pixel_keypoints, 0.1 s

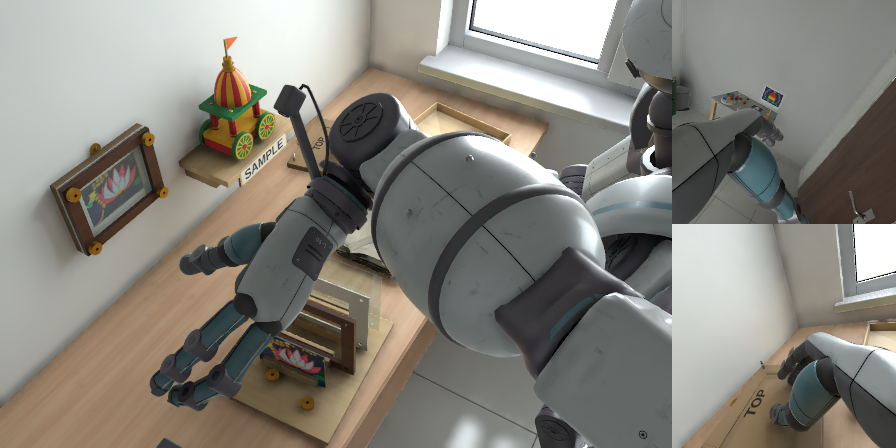R 17 -229 1756, -68 20 71, 35 -76 55, 43, tips 23 26 153, 34 90 155, 9 90 154. L -145 91 619, -82 43 39, -3 -70 71, 119, tips 21 14 152, 30 -130 154, 6 -130 154. Base. Camera 1112, -1 -71 -71

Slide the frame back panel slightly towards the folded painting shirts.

R537356502501389501510363503t499500500i500500499m500500500 L447565500 B500500500
